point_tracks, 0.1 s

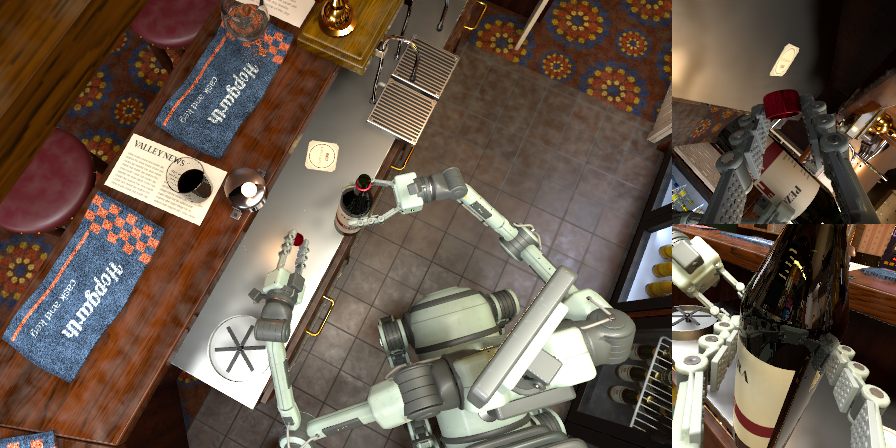R 37 -43 1106, -98 21 5, -19 -94 28, 71. L -95 45 1148, 16 -73 66, -64 -59 -50, 31. Camera 1273, -1 -24 -97
0: (400.6, 193.8, 1.100)
1: (354.6, 223.0, 1.093)
2: (346.8, 187.1, 1.119)
10: (285.1, 281.2, 1.068)
11: (289.1, 235.2, 1.135)
12: (303.2, 247.1, 1.161)

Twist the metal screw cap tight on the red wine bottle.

0: (399.8, 198.7, 1.097)
1: (353.6, 225.7, 1.082)
2: (346.2, 195.0, 1.115)
10: (289.8, 278.0, 1.037)
11: (297.0, 229.5, 1.096)
12: (305.3, 241.1, 1.127)
